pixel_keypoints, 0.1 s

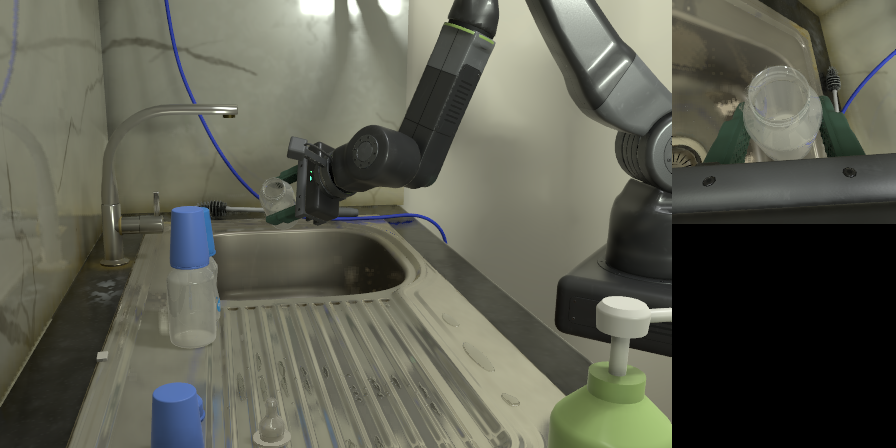R -94 -36 1125, -70 25 67, 3 -92 38, 52. Camera 1187, 0 -97 -23

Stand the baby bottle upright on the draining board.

R498420461440488458451445470
